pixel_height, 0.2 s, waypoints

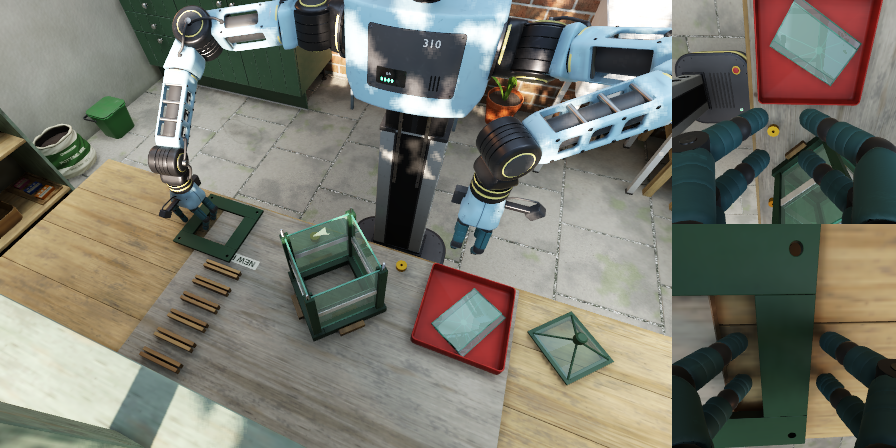R -426 793 623, -4 100 2, -92 -5 39, 52, tips 19 -34 131, 19 34 131, -19 34 131, -19 -34 131. L 220 578 385, -1 100 0, -38 0 -92, 22, tips 18 19 131, 19 -19 131, -19 -19 131, -19 19 131. Camera 810, -4 80 59, 100 5 0

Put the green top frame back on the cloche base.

R197217018500501500481t500511499i500485498m500486498r500514498 L467237232500500500501t500500500i500499500m500500500r500500500
